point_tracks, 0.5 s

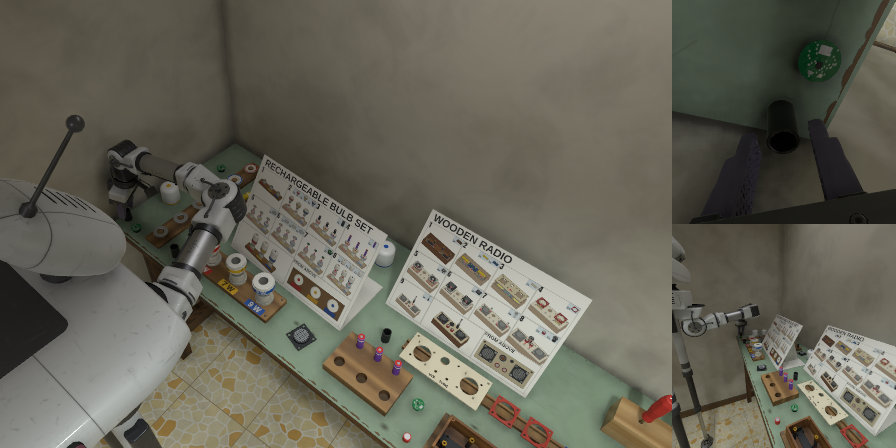R -626 -45 1535, -28 62 73, -14 73 -67, 37. Base. Camera 1199, 7 -67 -74
0: (124.0, 180.4, 1.447)
1: (128.7, 201.2, 1.554)
2: (120.7, 214.8, 1.516)
base: (0.000, 0.000, 0.000)

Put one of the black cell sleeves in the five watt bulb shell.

0: (123.4, 178.6, 1.442)
1: (125.5, 203.8, 1.537)
2: (122.7, 208.7, 1.523)
